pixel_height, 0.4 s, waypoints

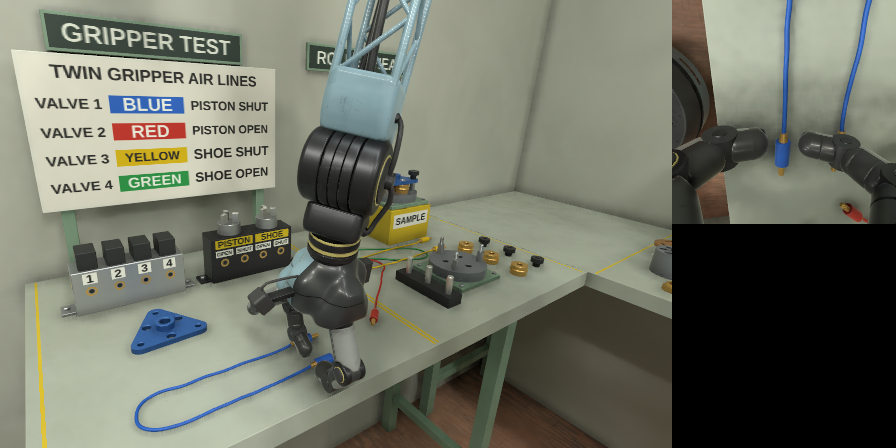R -13 358 457, -10 99 13, -57 -17 80, 24, tips 0 -25 158, 30 125 157, 0 22 160, -30 125 157. Camera 369, 2 33 95, 100 -5 0

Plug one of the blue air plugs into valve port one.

R313363006t500500500m500500500r500500500
